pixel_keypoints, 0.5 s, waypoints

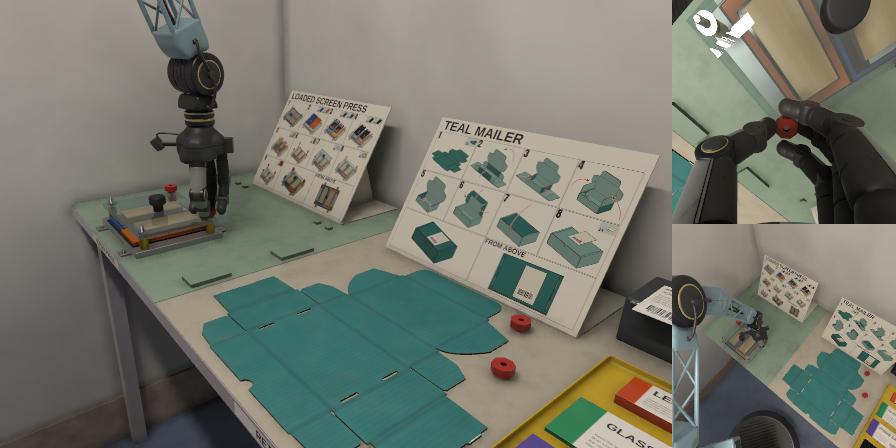R -279 -38 1073, -2 93 37, 1 -37 93, 23, tips 0 -21 175, 30 2 172, 0 26 179, -30 2 172. Base. Camera 435, 1 -93 -37

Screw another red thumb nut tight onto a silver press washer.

R368390504367473515378469495t500525489i500501501m500475492r500501501 B500500500
